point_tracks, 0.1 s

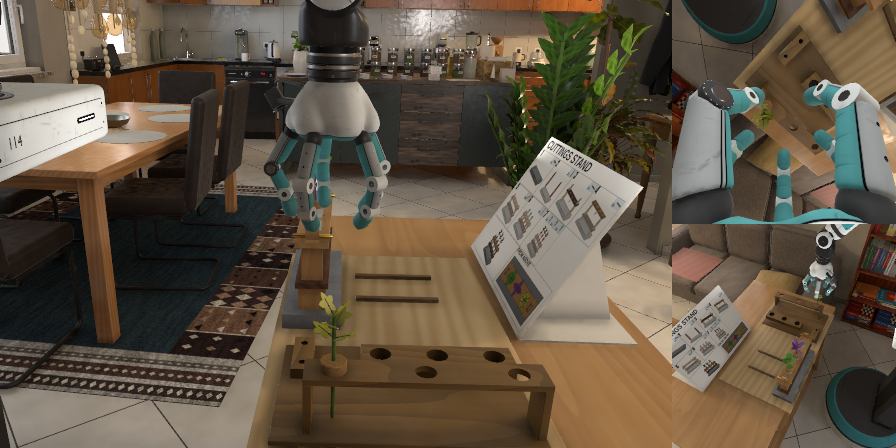R -6 -20 683, -2 94 33, 99 6 -12, 78, tips 0 -47 146, 45 -14 147, 28 38 147, -28 38 146, -45 -14 147. Base. Camera 475, 2 -95 -32
0: (331.7, 104.9, 0.643)
1: (289.6, 204.1, 0.689)
2: (370.6, 208.9, 0.677)
3: (0.000, -0.047, 0.146)
4: (0.045, -0.014, 0.147)
5: (0.028, 0.038, 0.147)
6: (-0.028, 0.038, 0.146)
7: (-0.045, -0.014, 0.147)
base: (0.000, 0.000, 0.000)

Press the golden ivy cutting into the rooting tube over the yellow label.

0: (336.7, 125.4, 0.603)
1: (292.9, 228.8, 0.651)
2: (378.0, 236.1, 0.633)
4: (0.044, -0.014, 0.146)
6: (-0.027, 0.037, 0.146)
7: (-0.044, -0.014, 0.147)
